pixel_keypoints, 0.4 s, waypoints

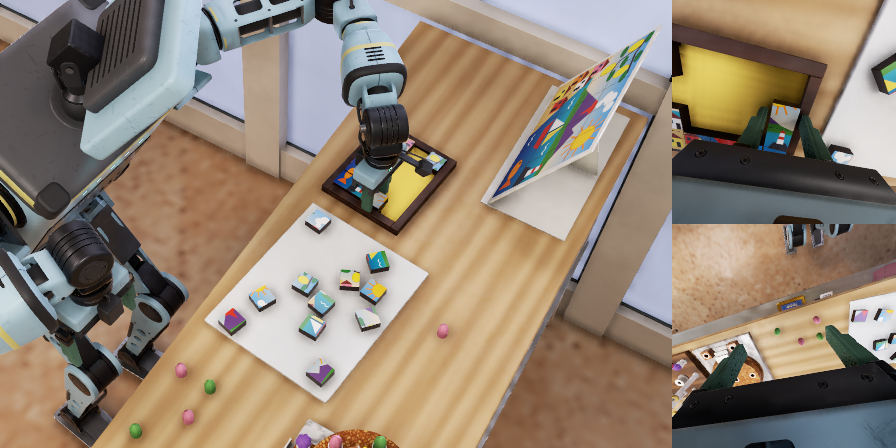R -356 161 1529, -5 58 81, 57 -66 50, 110. L 76 -54 1942, -5 58 81, -58 64 -49, 45. Base. Camera 1579, 5 -58 -81

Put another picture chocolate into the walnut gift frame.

L544396497529469498546440497 B500500500
